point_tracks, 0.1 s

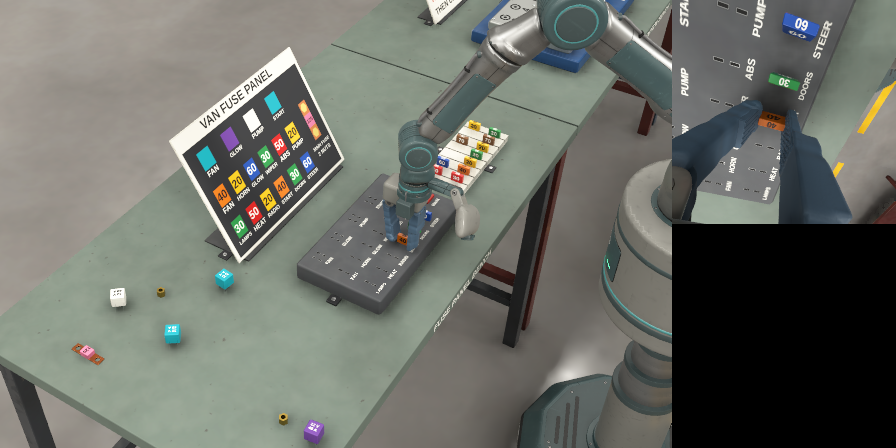R 153 36 1885, -1 74 67, 85 36 -39, 27. Base. Camera 1346, 0 -74 -67
0: (412.6, 196.4, 1.805)
1: (399.0, 236.3, 1.895)
2: (419.1, 244.7, 1.876)
base: (0.000, 0.000, 0.000)

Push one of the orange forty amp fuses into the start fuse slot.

0: (412.4, 196.2, 1.804)
1: (396.6, 235.4, 1.896)
2: (421.2, 245.4, 1.874)
